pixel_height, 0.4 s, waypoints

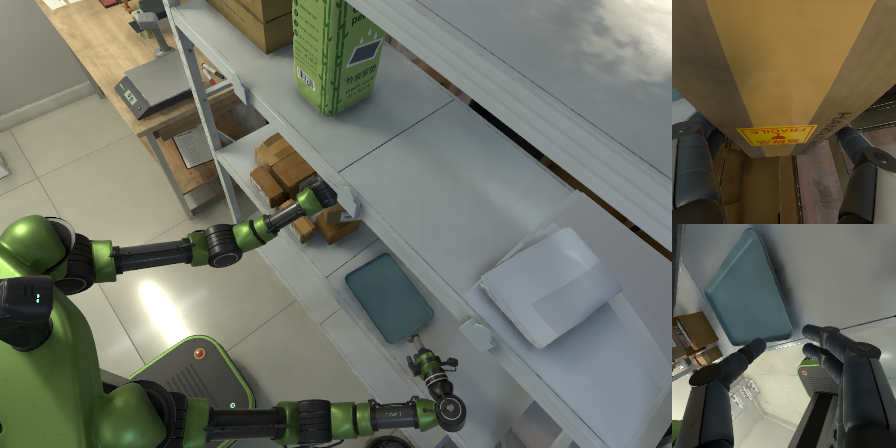R 306 1186 249, -14 82 55, 20 57 -80, 39, tips 0 -29 145, 12 28 147, -12 28 146. L 138 1096 729, 51 84 18, -15 -11 98, 106, tips 0 61 145, 12 -63 147, -12 -62 147. Camera 1288, 6 87 49, 100 -7 0

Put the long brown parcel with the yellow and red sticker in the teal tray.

R411349103t500500500i500500500m500500500 L376227189500558499485t500466501i500533501m500531501
